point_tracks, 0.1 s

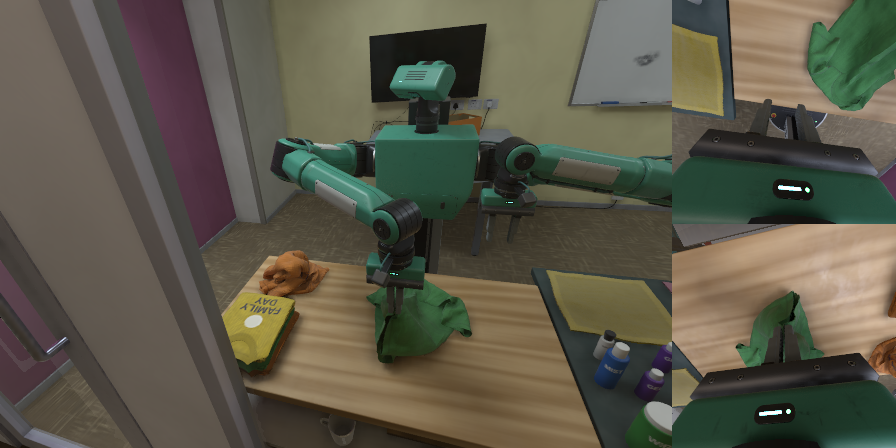R 127 177 676, 8 88 48, -96 -7 28, 4. L 411 32 791, 7 88 48, -96 -7 28, 36. Base. Camera 1458, -7 -88 -48
0: (394.8, 259.7, 0.619)
1: (399.8, 306.3, 0.673)
2: (388.4, 304.8, 0.679)
10: (507.9, 191.8, 0.734)
11: (486.6, 235.0, 0.799)
12: (511.2, 236.9, 0.784)
base: (0.000, 0.000, 0.000)

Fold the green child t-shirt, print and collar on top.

0: (394.8, 259.8, 0.619)
1: (400.0, 306.5, 0.673)
2: (388.1, 304.8, 0.680)
